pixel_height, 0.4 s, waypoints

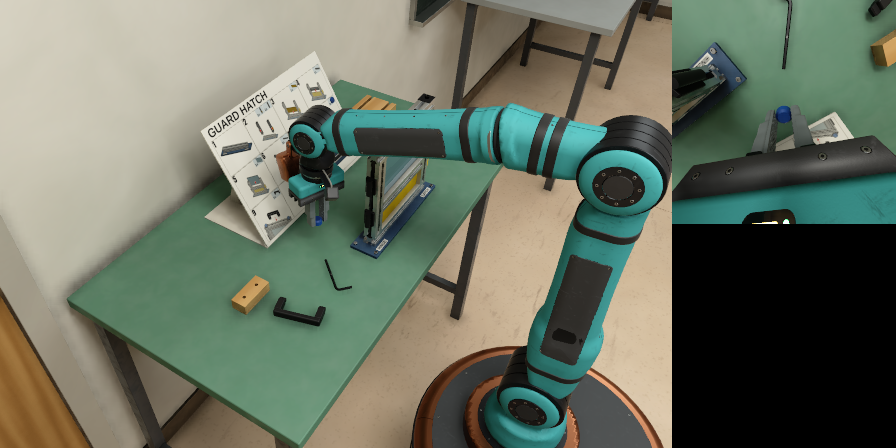R -41 887 967, -1 100 -1, -82 -1 -58, 21. Camera 977, 0 68 73, 100 0 0

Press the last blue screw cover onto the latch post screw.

R349142225500512499479
